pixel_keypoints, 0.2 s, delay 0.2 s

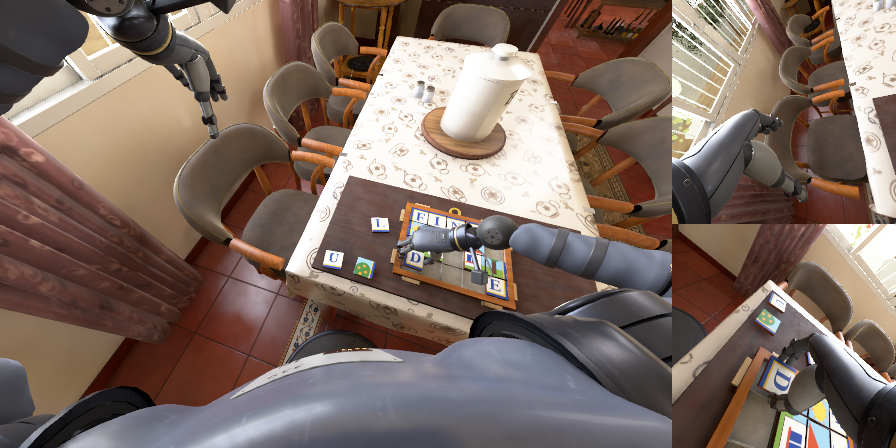R 224 97 643, -6 51 86, -94 -32 13, 51, tips 15 13 124, 24 78 126, 6 78 125, -10 43 56, -22 41 51. L -216 -204 404, 0 54 84, 18 83 -53, 96, tips 15 12 123, 21 -106 124, 4 -106 125, -13 -107 122, -28 -104 102. Base. Camera 652, 0 -54 -84

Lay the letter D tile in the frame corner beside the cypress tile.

R594523505586555505567546502t500510499i500495500m500495499r500500500l500500500 L341204499 B500500500
